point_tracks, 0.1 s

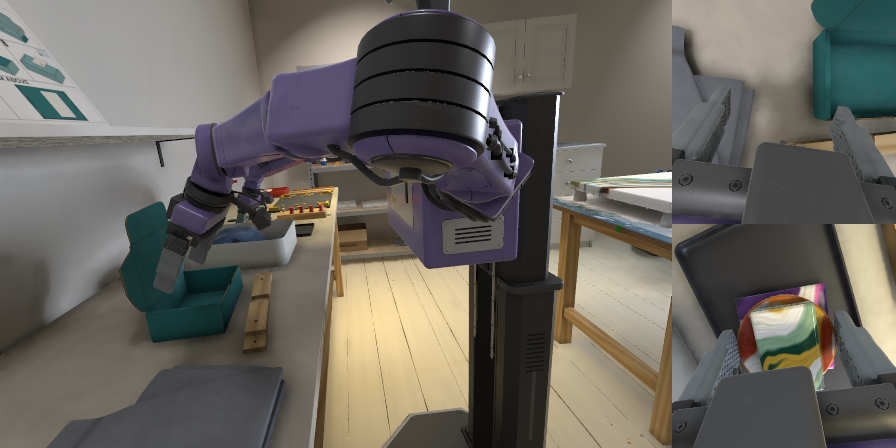R -356 2 1366, -22 92 31, 22 -27 94, 88. L -250 71 562, -43 85 32, 9 -31 95, 94. Base. Camera 363, -9 -96 -25
0: (249.4, 194.8, 1.328)
1: (238.5, 227.3, 1.315)
2: (251.2, 220.0, 1.417)
10: (204.3, 203.1, 0.524)
11: (198.1, 253.1, 0.616)
12: (162.3, 283.4, 0.509)
base: (0.000, 0.000, 0.000)

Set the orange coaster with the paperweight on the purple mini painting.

0: (249.3, 197.2, 1.331)
1: (238.7, 229.5, 1.321)
2: (250.7, 222.4, 1.417)
10: (204.3, 203.2, 0.524)
11: (198.1, 253.2, 0.616)
12: (162.2, 283.6, 0.508)
base: (0.000, 0.000, -0.001)
